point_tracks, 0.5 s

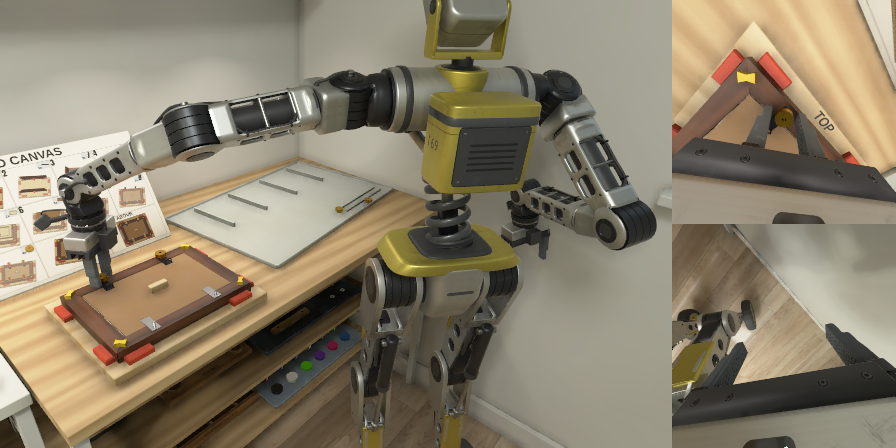R 511 101 1262, 16 86 48, 94 -29 20, 110. L -503 111 991, -4 89 46, 8 -45 89, 34. Base. Camera 637, 4 -89 -46
0: (524.0, 221.9, 1.204)
1: (501.9, 267.2, 1.249)
2: (542.8, 252.7, 1.275)
10: (88.4, 225.2, 0.936)
11: (106.4, 268.2, 1.015)
12: (93.1, 282.1, 0.967)
base: (0.000, 0.000, 0.000)

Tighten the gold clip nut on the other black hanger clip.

0: (523.9, 221.8, 1.204)
1: (501.9, 267.2, 1.249)
2: (542.8, 252.7, 1.275)
10: (88.3, 225.4, 0.936)
11: (102.2, 268.7, 1.013)
12: (97.2, 281.9, 0.969)
